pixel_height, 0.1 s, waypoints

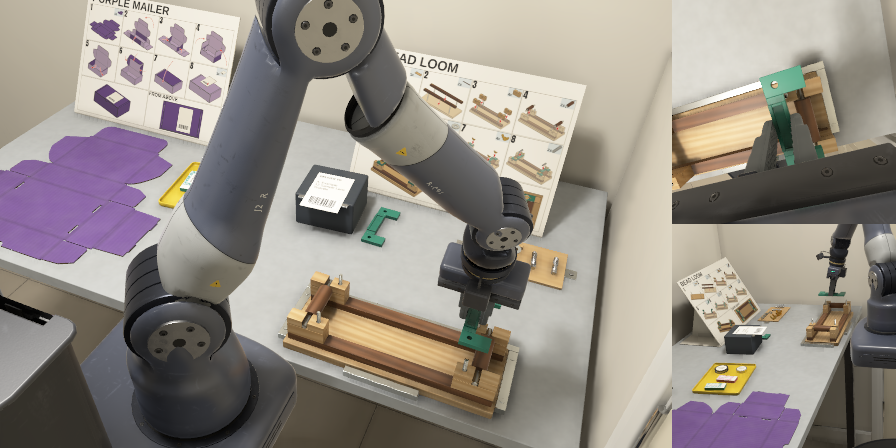R 216 665 607, 7 98 19, 92 1 -39, 18. Base. Camera 789, 1 64 77, 100 -2 0

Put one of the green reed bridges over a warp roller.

R475318114500500500482 B501500500
